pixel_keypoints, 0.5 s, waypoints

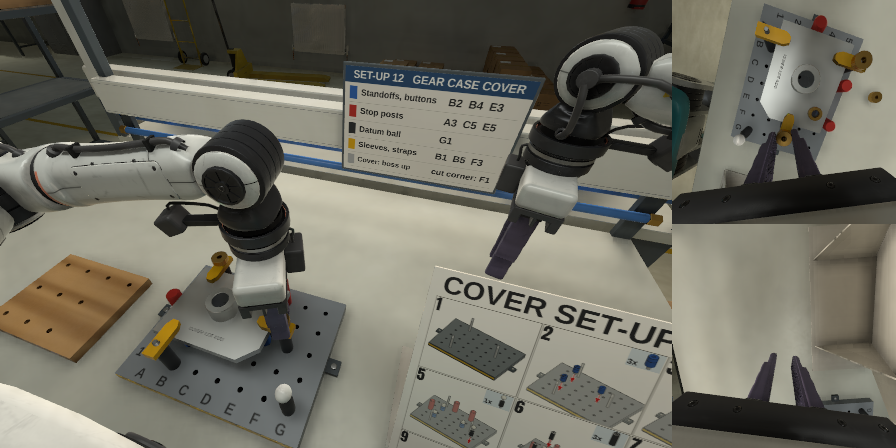R 241 55 435, 0 74 67, -51 58 -64, 27. L -81 140 428, 0 74 67, -14 -67 73, 27. Base. Camera 501, 0 -74 -67

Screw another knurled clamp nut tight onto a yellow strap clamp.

R697456499 L431563500446613513442672486 B500500500
